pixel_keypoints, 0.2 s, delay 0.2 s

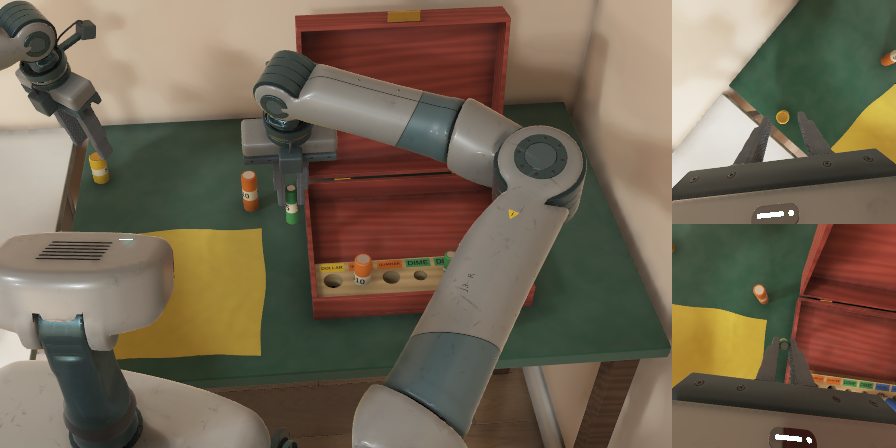R -68 -44 1380, -2 51 86, 100 -6 6, 17. L -409 -135 1520, 15 55 82, 81 40 -42, 51. Base. Camera 1044, 0 -72 -70

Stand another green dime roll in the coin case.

R528418470518486472531485471 L228308500 B500500500
